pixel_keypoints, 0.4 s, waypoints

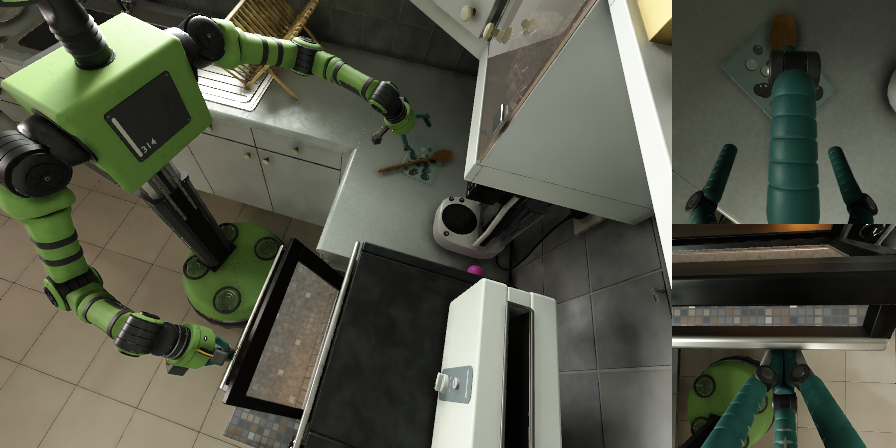R -237 311 724, 54 48 69, 18 74 -65, 2. L 256 -287 1010, 55 23 80, 66 47 -59, 102. Camera 1767, 4 -47 -88

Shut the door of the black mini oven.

R386695401427704417427715423 L563342502593378502563362501
